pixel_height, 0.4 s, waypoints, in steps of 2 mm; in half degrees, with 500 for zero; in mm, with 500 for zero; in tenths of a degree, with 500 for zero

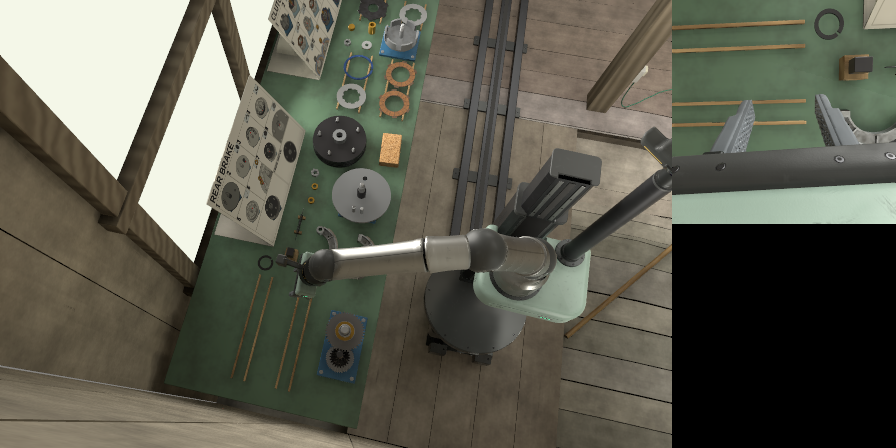R -131 1400 364, -39 92 6, 16 1 99, 59. Base. Camera 2363, -1 93 36, 100 2 0

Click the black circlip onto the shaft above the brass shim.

R265258441500540500500 B500500500
